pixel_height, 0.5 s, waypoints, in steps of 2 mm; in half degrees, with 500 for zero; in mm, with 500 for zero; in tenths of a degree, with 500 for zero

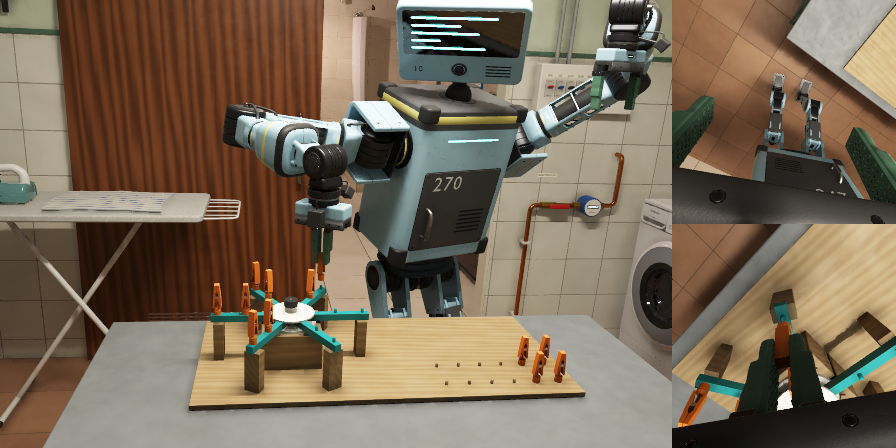R -15 408 1173, 0 100 0, 92 0 -40, 11. L 640 72 1354, 0 100 0, -88 0 -48, 110. Base. Camera 1445, 1 27 96, 100 -4 0

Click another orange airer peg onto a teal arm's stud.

R321263511500500500489 L612103687 B500500500
